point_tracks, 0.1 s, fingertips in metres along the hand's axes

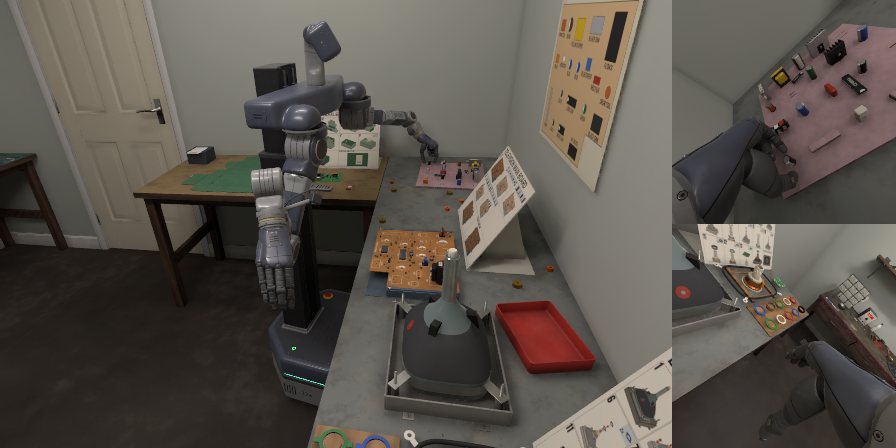R -109 141 890, 6 89 46, 15 45 -88, 96, tips 15 -12 123, 21 106 124, 4 106 125, -13 107 122, -28 104 102. L 475 -321 2028, 6 89 46, -96 -7 26, 18, tips 15 -24 124, 15 -70 125, 6 -43 74, -10 -40 66, -22 -39 59. Base. Camera 1443, -6 -89 -46
0: (279.6, 239.6, 0.835)
1: (285.3, 271.9, 0.942)
2: (287.2, 302.5, 0.839)
3 thumb: (0.015, -0.012, 0.123)
4 index: (0.021, 0.106, 0.124)
5 middle: (0.004, 0.106, 0.125)
6 ring: (-0.013, 0.107, 0.122)
7 little: (-0.028, 0.104, 0.102)
10: (429.6, 136.6, 1.973)
11: (424.7, 159.7, 2.033)
12: (432.3, 159.9, 2.023)
13 thumb: (0.015, -0.024, 0.124)
14 index: (0.015, -0.070, 0.125)
15 middle: (0.006, -0.043, 0.074)
16 ring: (-0.010, -0.040, 0.066)
17 little: (-0.022, -0.039, 0.059)
base: (0.000, 0.000, 0.000)

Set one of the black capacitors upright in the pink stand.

0: (279.6, 239.8, 0.835)
1: (285.3, 272.0, 0.941)
2: (287.2, 302.6, 0.839)
10: (429.7, 136.6, 1.973)
11: (424.9, 159.7, 2.033)
12: (432.2, 160.0, 2.023)
13 thumb: (0.015, -0.027, 0.124)
14 index: (0.015, -0.068, 0.125)
15 middle: (0.006, -0.044, 0.074)
16 ring: (-0.010, -0.041, 0.066)
17 little: (-0.021, -0.038, 0.059)
